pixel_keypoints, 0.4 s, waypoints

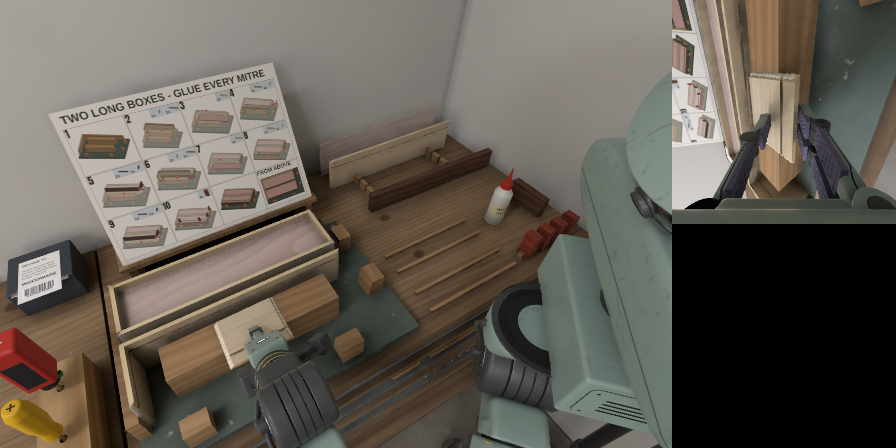R -127 203 630, -35 4 93, 36 93 10, 34. Base. Camera 693, -1 -70 -71

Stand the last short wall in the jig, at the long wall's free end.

R438712503421670505426686500 B500500500
